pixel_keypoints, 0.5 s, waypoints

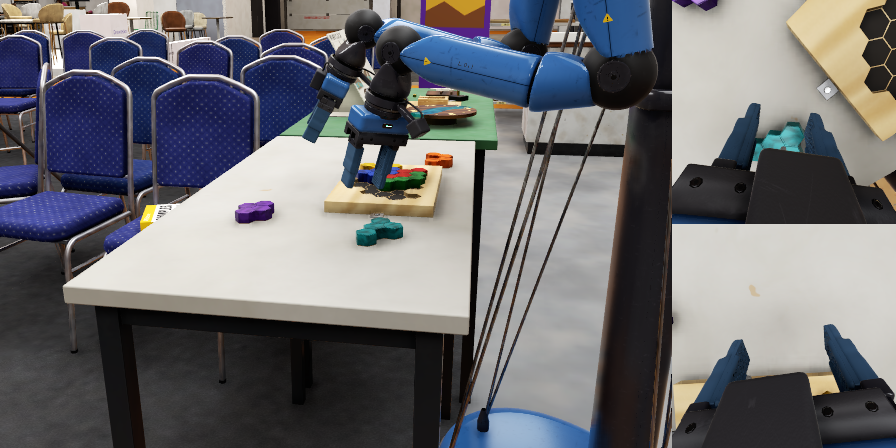R -47 -196 1412, -45 79 42, 7 -44 90, 81. L 47 -76 1168, -23 86 45, 89 -1 47, 49. Base. Camera 379, -1 -95 -31

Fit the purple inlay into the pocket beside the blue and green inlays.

R466304414434401413442375419 L530364442551474420508477442 B500500500
